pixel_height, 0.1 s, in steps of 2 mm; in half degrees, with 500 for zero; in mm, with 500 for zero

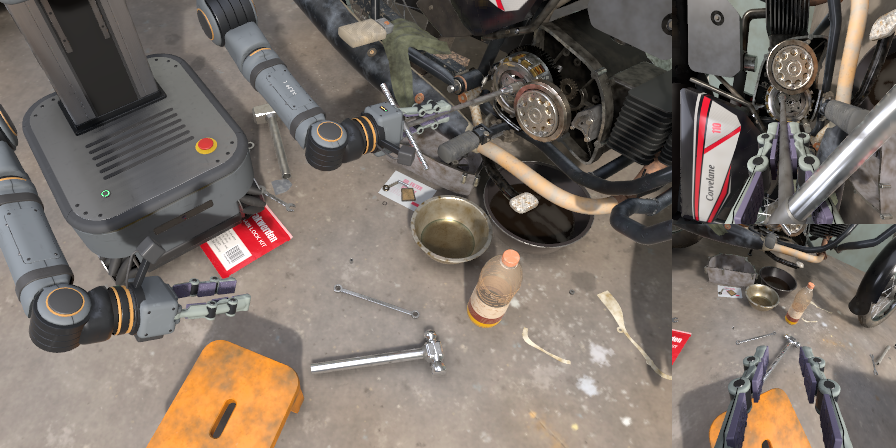R -169 710 363, 77 50 39, 58 -32 -75, 36. L 174 677 708, 87 14 47, -2 97 -25, 9. Camera 1109, -1 82 57, 100 2 0

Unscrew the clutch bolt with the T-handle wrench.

R229294200 L440116212502496497491
